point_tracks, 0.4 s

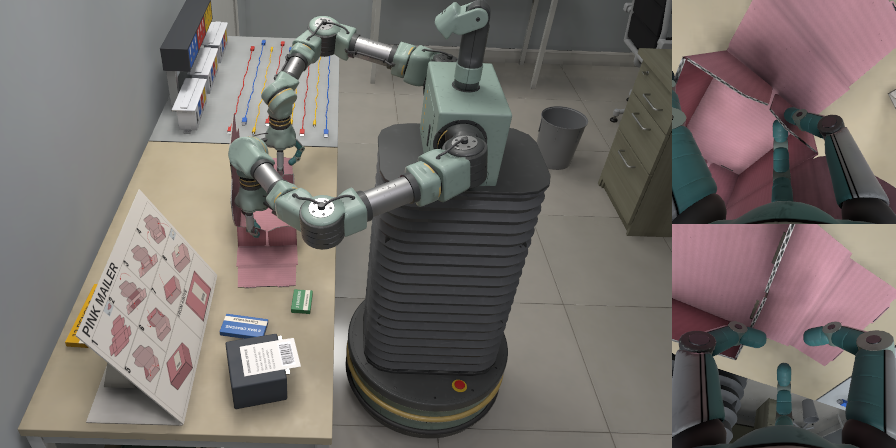R -160 -164 1825, -4 74 67, -4 -67 74, 46, tips 0 -29 131, 27 16 133, -28 16 133. L -203 16 1618, 1 77 64, -24 63 -74, 68, tips 0 9 147, 96 -56 128, -2 -6 139. Base. Camera 1105, 3 -77 -64
0: (279.3, 132.3, 1.744)
1: (280.0, 173.7, 1.801)
2: (280.6, 160.0, 1.849)
3: (0.000, -0.029, 0.131)
4: (0.027, 0.016, 0.133)
5: (-0.028, 0.016, 0.133)
10: (252.2, 192.4, 1.541)
11: (250.7, 240.3, 1.585)
12: (262.1, 218.7, 1.651)
13: (0.000, 0.009, 0.147)
14: (0.096, -0.056, 0.128)
15: (-0.002, -0.006, 0.139)
base: (0.000, 0.000, 0.000)

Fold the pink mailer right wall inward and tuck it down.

0: (275.5, 119.9, 1.749)
1: (276.7, 162.4, 1.800)
2: (277.1, 149.3, 1.853)
3: (0.000, -0.033, 0.135)
4: (0.028, 0.016, 0.133)
10: (251.9, 194.0, 1.543)
11: (251.5, 240.0, 1.593)
12: (260.8, 222.1, 1.647)
13: (0.000, -0.002, 0.141)
14: (0.087, -0.050, 0.136)
15: (0.004, 0.003, 0.134)
